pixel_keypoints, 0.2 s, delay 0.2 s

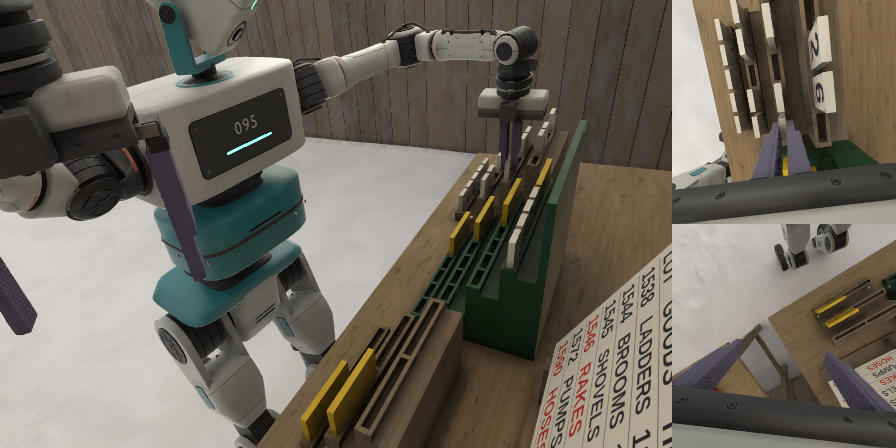R -188 53 369, 13 85 52, 93 -28 22, 128. L 393 -138 1000, 18 79 58, 85 18 -50, 9. Base. Camera 612, -13 -85 -52

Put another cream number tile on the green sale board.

L674318487676395490667394486
